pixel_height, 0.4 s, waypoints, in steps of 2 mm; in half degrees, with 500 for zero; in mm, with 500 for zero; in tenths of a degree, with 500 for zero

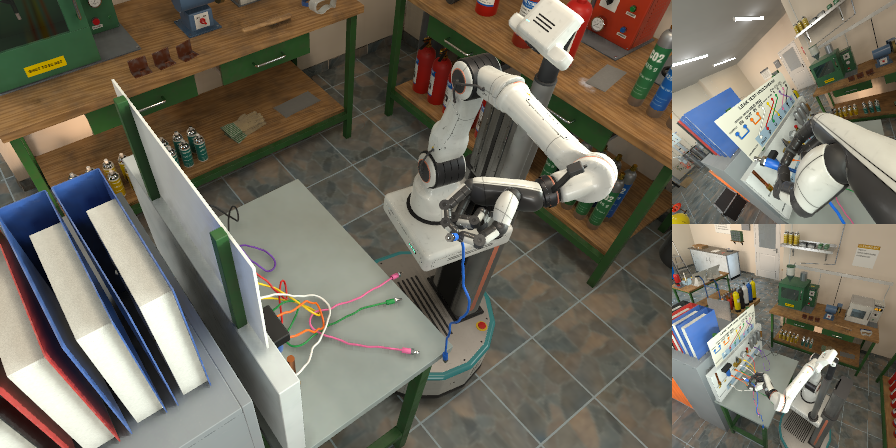R 247 830 654, -61 40 -68, -74 1 67, 0, tips 25 59 155, 27 79 156, 9 64 89, -15 61 79, -31 59 72. Base. Camera 1409, 1 77 64, 100 -1 0

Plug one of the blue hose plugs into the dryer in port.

R474208329496496506500t502516491i502486492m500500500r500500500l501499501 B500500500
